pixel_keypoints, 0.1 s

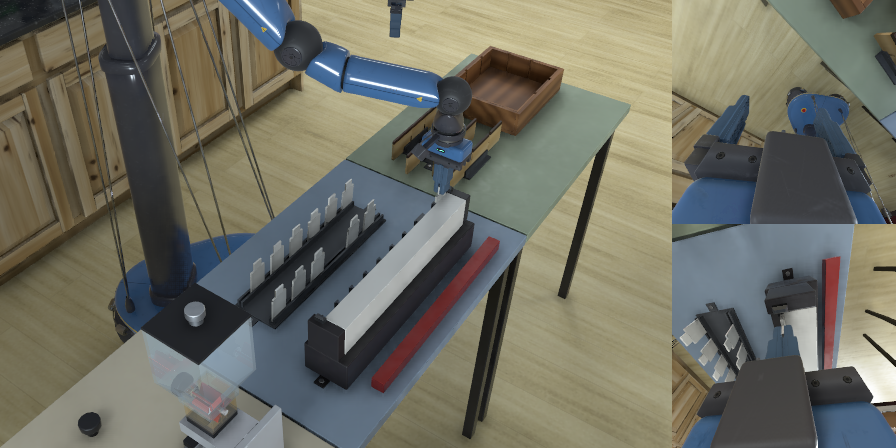R 227 -82 1674, -1 76 65, 82 38 -43, 3. L 167 -558 2180, 0 76 65, -11 65 -75, 94. Base. Camera 1202, 0 -76 -65

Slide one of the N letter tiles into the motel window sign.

R609382506600448505607452507 L561144500 B500500500
